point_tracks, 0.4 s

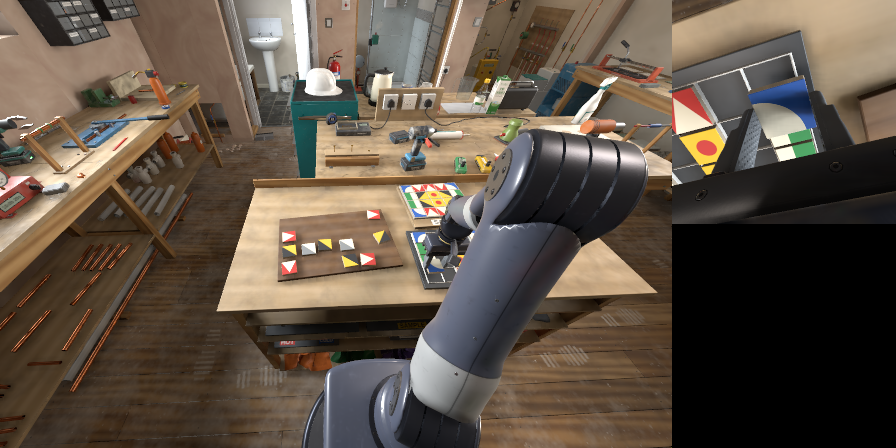R 307 123 721, 0 68 73, -100 4 -3, 47. Base. Camera 674, 0 -69 -72
0: (447.8, 238.0, 0.633)
1: (444.9, 262.2, 0.722)
2: (423.5, 263.1, 0.720)
base: (0.000, 0.000, 0.000)

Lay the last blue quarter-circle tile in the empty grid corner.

0: (450.8, 244.8, 0.635)
1: (446.7, 268.5, 0.723)
2: (427.2, 269.2, 0.721)
